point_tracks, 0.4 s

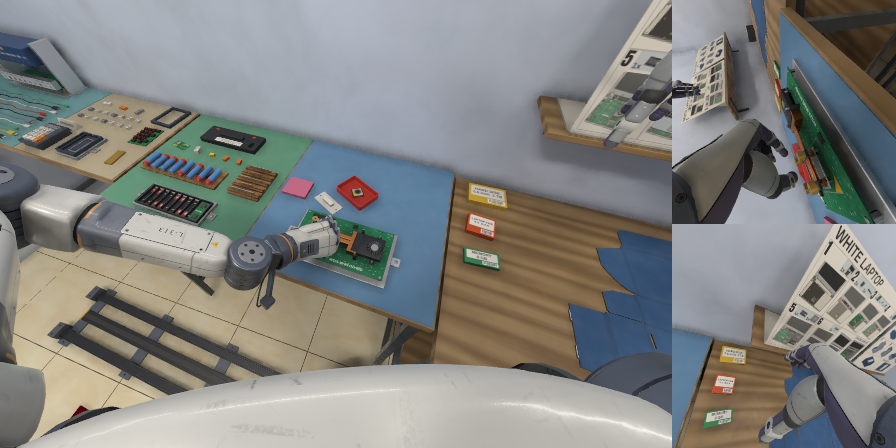R 416 -146 351, 0 59 81, 73 -55 40, 96, tips 15 -12 123, 21 106 124, 4 106 125, -13 107 122, -28 104 102. L -29 15 592, 9 -38 92, -99 -8 6, 13, tips 15 -27 125, 15 -67 126, 6 -43 74, -10 -41 66, -21 -39 59. Base. Head -5 54. Camera 565, 0 -59 -81
0: (735.6, 14.3, 0.254)
1: (614.1, 137.8, 0.328)
2: (634.4, 106.6, 0.375)
3: (0.015, -0.012, 0.123)
4: (0.021, 0.106, 0.124)
5: (0.004, 0.106, 0.125)
6: (-0.013, 0.107, 0.122)
7: (-0.028, 0.104, 0.102)
10: (315.0, 253.8, 0.481)
11: (316.3, 228.7, 0.593)
12: (330.0, 229.8, 0.591)
13: (0.015, -0.027, 0.125)
14: (0.015, -0.067, 0.126)
15: (0.006, -0.043, 0.074)
16: (-0.010, -0.041, 0.066)
17: (-0.021, -0.039, 0.059)
base: (0.000, 0.000, 0.000)
head: (-0.089, 0.941)

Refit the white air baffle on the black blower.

0: (735.7, 14.8, 0.255)
1: (614.3, 138.0, 0.328)
2: (634.5, 106.8, 0.375)
10: (345.1, 203.9, 0.509)
11: (319.2, 207.8, 0.614)
12: (330.9, 201.8, 0.625)
13: (0.014, -0.026, 0.125)
14: (0.014, -0.067, 0.126)
15: (0.006, -0.043, 0.075)
17: (-0.021, -0.039, 0.060)
